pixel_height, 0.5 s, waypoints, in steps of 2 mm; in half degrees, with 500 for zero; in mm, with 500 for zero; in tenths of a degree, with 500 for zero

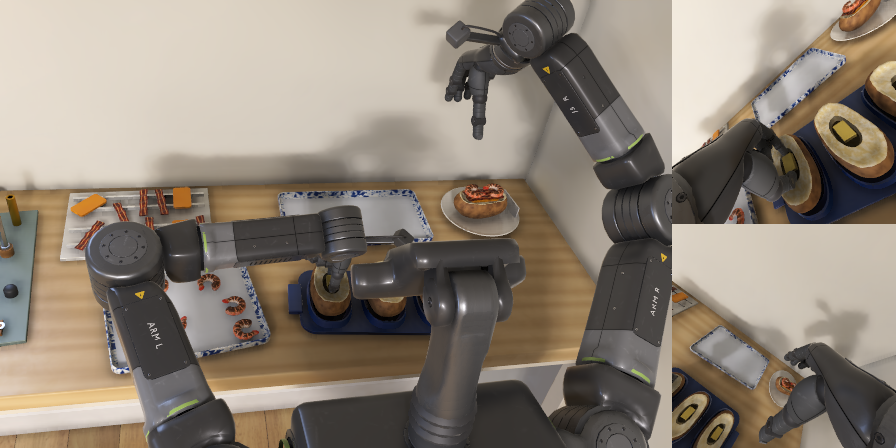R 265 506 924, 0 100 0, -20 0 98, 96, tips 15 -12 123, 21 106 124, 4 106 125, -13 107 122, -28 104 102. L 83 811 833, 1 100 0, 9 0 -100, 15, tips 15 -27 123, 16 -68 125, 7 -45 65, -10 -41 58, -22 -41 52. Base. Camera 1732, 7 63 77, 99 -11 0

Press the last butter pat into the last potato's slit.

R464111613 L332266474500500500511t501507501i500492501m500500500r500500500l501500500 B500500500
